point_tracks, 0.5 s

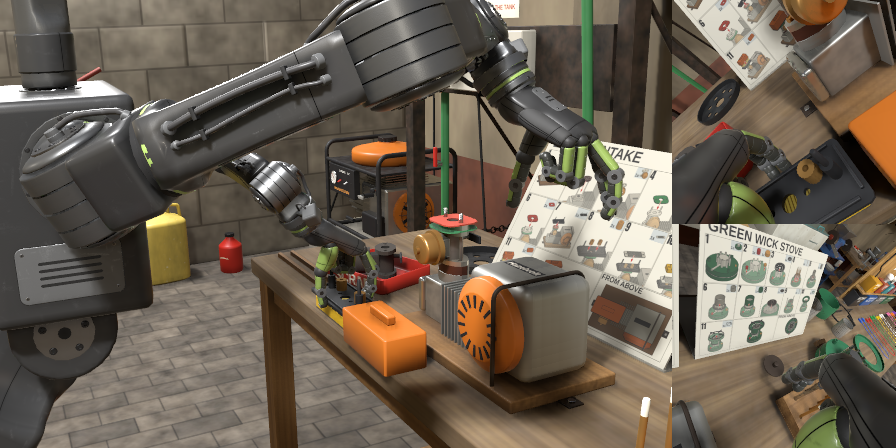R 263 -26 888, 4 97 26, 85 11 -52, 96, tips 15 -9 124, 23 102 125, 6 103 125, -10 41 66, -21 39 59. L 17 118 1259, 5 96 26, -91 15 -38, 64, tips 15 -6 125, 24 -85 126, 7 -85 125, -10 -40 62, -21 -39 57. Base. Camera 474, -4 -97 -26
0: (563.4, 98.2, 0.857)
1: (511.2, 196.8, 0.918)
2: (610.3, 205.8, 0.858)
3: (0.015, -0.009, 0.124)
4: (0.023, 0.102, 0.125)
5: (0.006, 0.103, 0.125)
6: (-0.010, 0.041, 0.066)
7: (-0.021, 0.039, 0.059)
10: (341.6, 224.7, 1.227)
11: (322.0, 298.8, 1.243)
12: (367.6, 289.5, 1.274)
13: (0.015, -0.006, 0.125)
14: (0.024, -0.085, 0.126)
15: (0.007, -0.085, 0.125)
16: (-0.010, -0.040, 0.062)
17: (-0.021, -0.039, 0.057)
base: (0.000, 0.000, 0.000)

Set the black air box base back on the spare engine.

0: (563.2, 98.0, 0.857)
1: (511.1, 196.7, 0.918)
2: (610.2, 205.6, 0.858)
4: (0.023, 0.103, 0.125)
6: (-0.010, 0.041, 0.065)
10: (343.6, 182.2, 1.208)
11: (327.8, 257.3, 1.226)
12: (366.1, 250.4, 1.252)
13: (0.015, -0.019, 0.125)
14: (0.023, -0.078, 0.126)
15: (0.006, -0.079, 0.125)
16: (-0.010, -0.041, 0.058)
17: (-0.021, -0.039, 0.053)
